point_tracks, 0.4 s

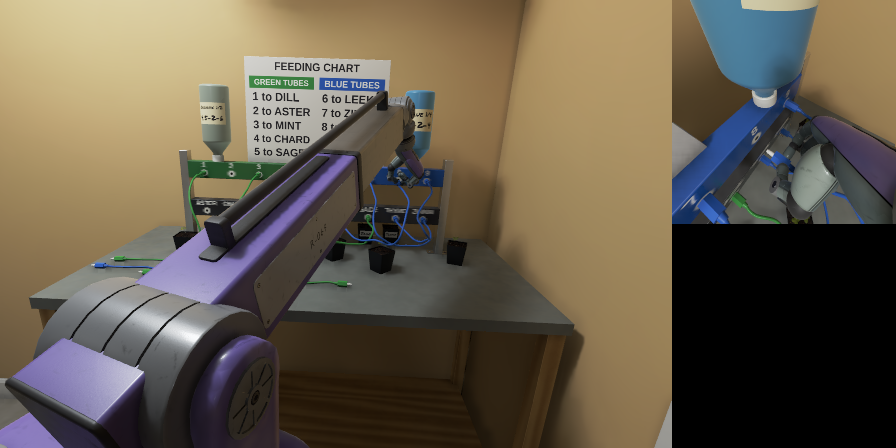R 177 -110 1019, -39 71 59, 92 31 24, 0, tips 19 37 104, 19 58 103, 7 32 72, -8 29 68, -17 30 61. Base. Camera 402, 3 -96 -28
0: (418.1, 150.8, 0.948)
1: (393.1, 184.0, 1.017)
2: (399.2, 186.3, 1.021)
3: (0.019, 0.037, 0.104)
4: (0.019, 0.058, 0.103)
5: (0.007, 0.032, 0.072)
6: (-0.008, 0.029, 0.068)
7: (-0.017, 0.030, 0.061)
base: (0.000, 0.000, 0.000)

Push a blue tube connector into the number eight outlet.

0: (418.3, 150.8, 0.951)
1: (393.4, 183.6, 1.021)
2: (399.5, 185.9, 1.026)
3: (0.020, 0.054, 0.091)
4: (0.023, 0.041, 0.091)
6: (-0.008, 0.029, 0.065)
7: (-0.016, 0.030, 0.063)
